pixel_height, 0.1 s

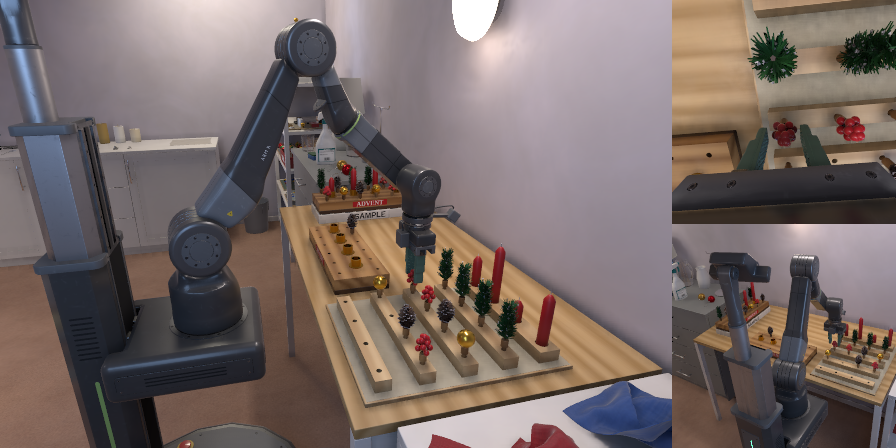R 182 460 901, 0 100 0, 23 0 -97, 40. Base. Camera 550, 0 35 94, 100 1 0

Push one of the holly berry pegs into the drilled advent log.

R413277078500500500497 B500500500
